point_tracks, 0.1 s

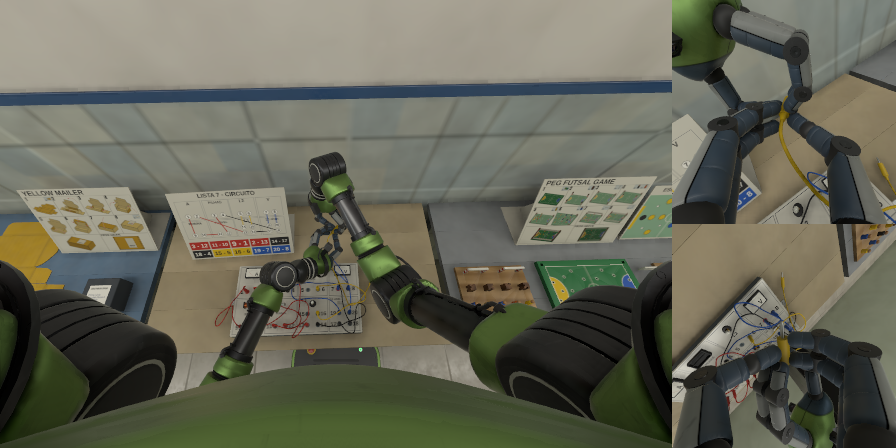R 1 21 824, 34 75 56, 76 13 -64, 6, tips 0 -11 127, 12 12 131, -12 11 131. L -15 33 812, 32 -61 72, 80 58 14, 7, tips 0 12 145, 12 -12 147, -12 -11 146. Base. Head 0 62. Camera 1024, 0 -47 -88
0: (321.4, 199.2, 0.757)
1: (332.4, 228.9, 0.832)
2: (338.5, 230.1, 0.816)
3: (0.000, -0.011, 0.127)
4: (0.012, 0.012, 0.131)
5: (-0.012, 0.011, 0.131)
10: (316.1, 260.9, 0.726)
11: (333.7, 235.9, 0.814)
12: (327.0, 231.0, 0.810)
13: (0.000, 0.012, 0.145)
14: (0.012, -0.012, 0.147)
15: (-0.012, -0.011, 0.146)
base: (0.000, 0.000, 0.000)
head: (0.000, 1.082)

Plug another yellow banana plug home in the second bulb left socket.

0: (321.2, 199.1, 0.756)
1: (332.9, 229.1, 0.829)
2: (337.6, 230.0, 0.817)
3: (0.000, -0.007, 0.125)
4: (0.012, 0.008, 0.129)
5: (-0.012, 0.006, 0.128)
10: (316.2, 260.7, 0.726)
11: (333.1, 235.1, 0.814)
12: (328.0, 231.4, 0.811)
13: (0.000, 0.000, 0.140)
14: (0.012, -0.002, 0.143)
15: (-0.012, -0.004, 0.143)
